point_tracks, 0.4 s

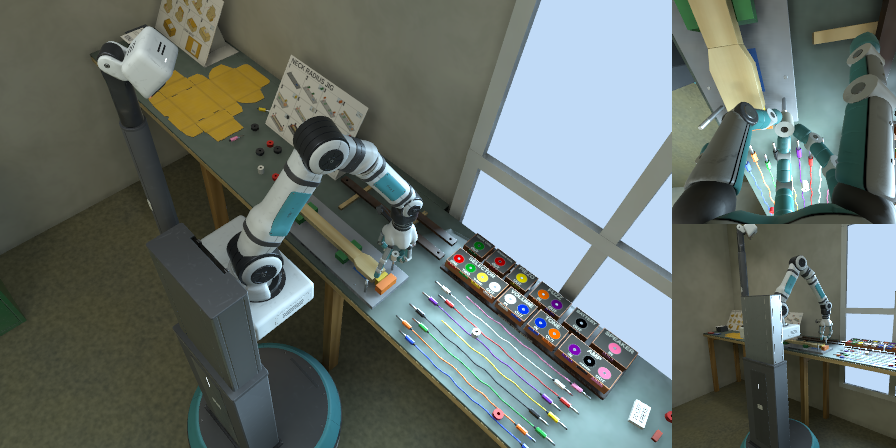R 186 93 1643, -4 62 78, 94 28 -17, 21, tips 0 -18 146, 101 -33 139, 11 15 146, -11 15 146, -97 -32 140. Base. Camera 1446, 3 -62 -78
0: (399.5, 229.2, 1.549)
1: (388.1, 250.9, 1.647)
2: (400.7, 254.6, 1.640)
3: (0.000, -0.018, 0.146)
4: (0.101, -0.033, 0.139)
5: (0.011, 0.015, 0.146)
6: (-0.011, 0.015, 0.146)
7: (-0.097, -0.032, 0.140)
base: (0.000, 0.000, 0.000)

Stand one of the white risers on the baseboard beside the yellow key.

0: (399.4, 230.2, 1.553)
1: (390.2, 252.4, 1.649)
2: (398.4, 254.8, 1.645)
3: (0.000, -0.015, 0.144)
5: (0.010, 0.014, 0.145)
6: (-0.010, 0.013, 0.144)
